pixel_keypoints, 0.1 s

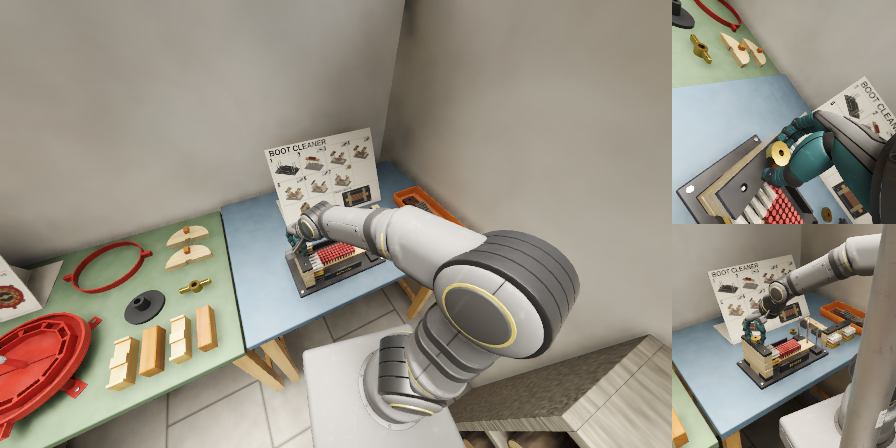R -106 67 639, 0 69 73, -62 -57 54, 39, tips 12 13 105, 20 65 106, 5 65 105. Base. Camera 658, 0 -68 -74

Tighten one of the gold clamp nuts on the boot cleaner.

R456489499473538511452527491t500500500i501500500m500501500 B500500500
